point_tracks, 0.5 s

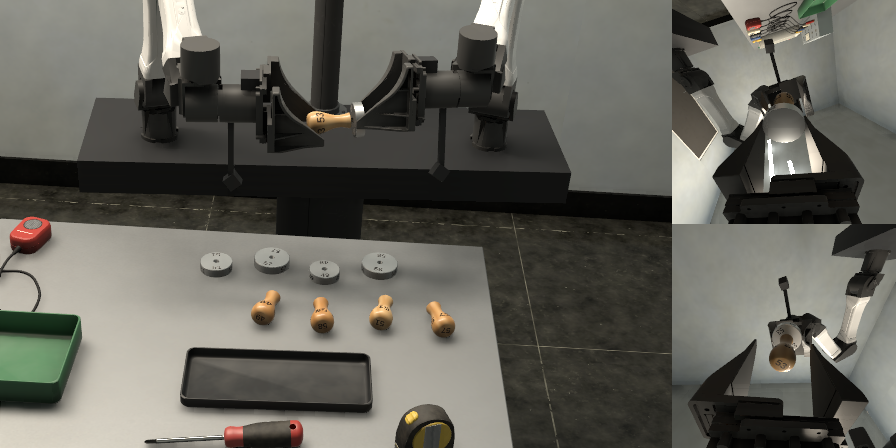R -31 -142 1696, 100 0 7, -5 -56 82, 72. L 37 -159 1699, -99 4 -16, 16 37 -92, 52. Camera 1035, 5 -84 -54
0: (234.9, 128.3, 1.688)
1: (315.6, 144.5, 1.658)
2: (313.2, 114.4, 1.734)
10: (436.6, 116.4, 1.718)
11: (364.0, 125.2, 1.666)
12: (355.4, 111.7, 1.732)

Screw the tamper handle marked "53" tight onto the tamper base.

0: (237.4, 130.1, 1.693)
1: (318.4, 118.0, 1.659)
2: (314.9, 145.2, 1.744)
10: (433.7, 121.8, 1.724)
11: (358.7, 147.1, 1.702)
12: (355.4, 103.4, 1.709)
